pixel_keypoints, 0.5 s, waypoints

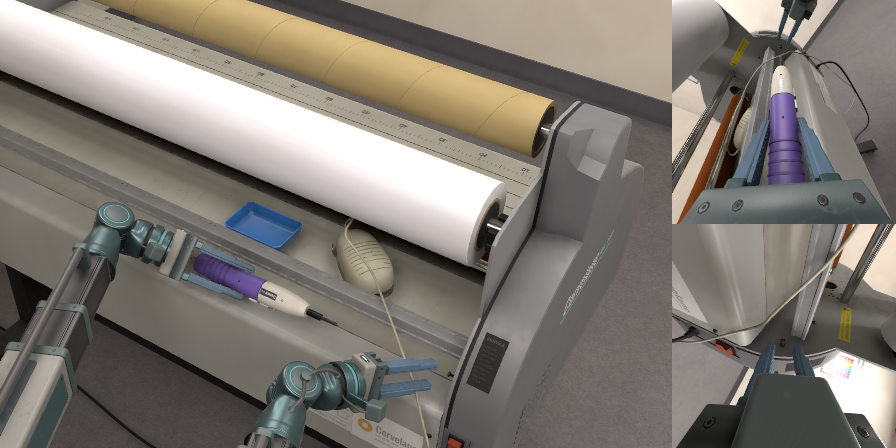R 139 234 1404, 83 0 56, 22 -91 -34, 26. L -161 99 1556, 91 39 10, -39 92 -7, 39. Camera 1145, 3 -77 -64

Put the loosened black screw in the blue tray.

R547740502599743509607705509 L317502508385519509386502504
